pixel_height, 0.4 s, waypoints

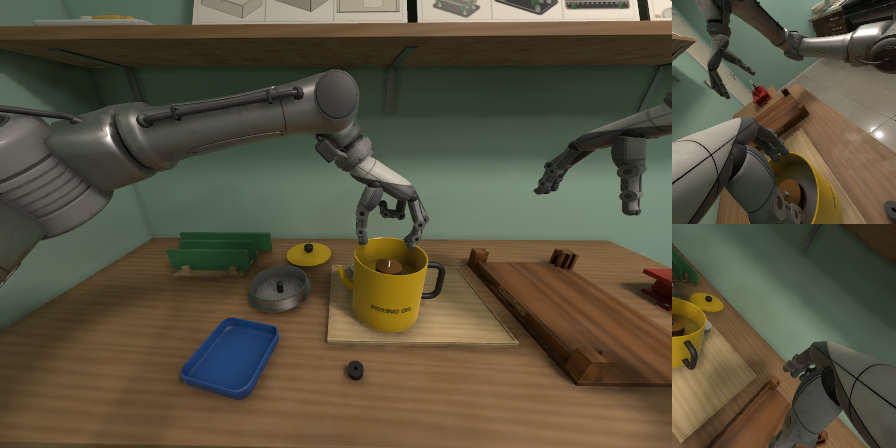R 433 119 381, 0 100 0, -24 0 97, 104, tips 9 -10 133, 25 112 135, 7 113 135, -11 113 131. L 92 192 359, 0 100 -1, -100 0 2, 67, tips 12 -9 134, 25 -92 135, 6 -92 135, -11 -43 71. Base. Head -14 24. Camera 410, 0 41 91, 100 0 0

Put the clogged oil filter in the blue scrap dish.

R580195291500500500500 L392240190501500500501t500500500i500501500m500501500r500500500 E499501
